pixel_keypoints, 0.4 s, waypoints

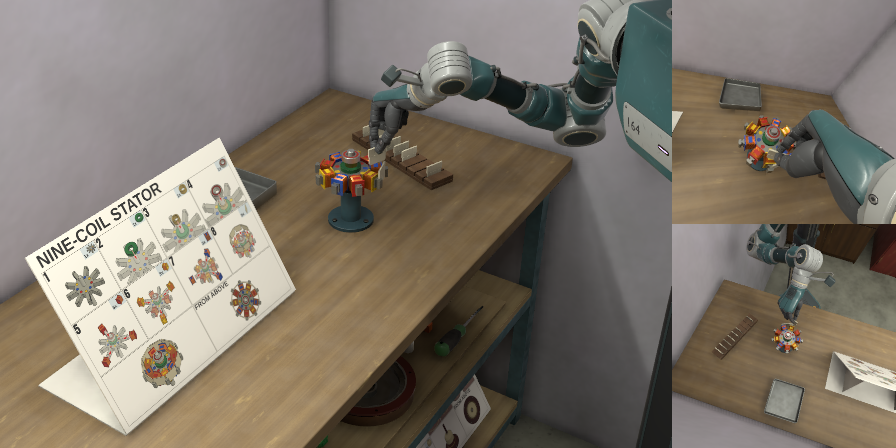R 76 -145 1788, -26 86 44, -49 -51 71, 0, tips 15 40 124, 17 53 126, 7 45 64, -10 42 58, -21 41 52. Base. Camera 1858, -1 -83 -55

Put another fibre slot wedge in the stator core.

R552321499537414498529404500t501507498i501493498m500500500r500499500l500500500 B500500500
